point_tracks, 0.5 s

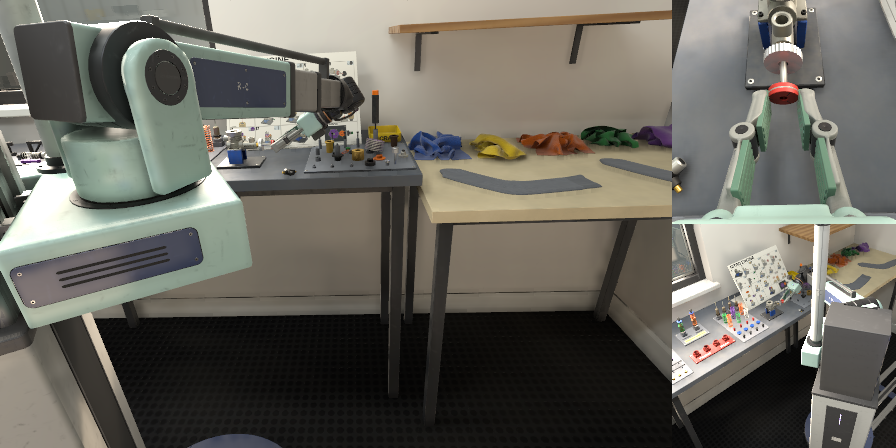R -157 -218 1060, -82 50 27, 3 -44 90, 22. Base. Camera 1161, -5 -90 -44
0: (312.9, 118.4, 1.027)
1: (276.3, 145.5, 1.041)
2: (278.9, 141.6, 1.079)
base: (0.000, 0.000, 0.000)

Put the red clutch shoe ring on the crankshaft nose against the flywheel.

0: (307.6, 118.6, 1.028)
1: (271.9, 144.6, 1.052)
2: (273.2, 142.8, 1.070)
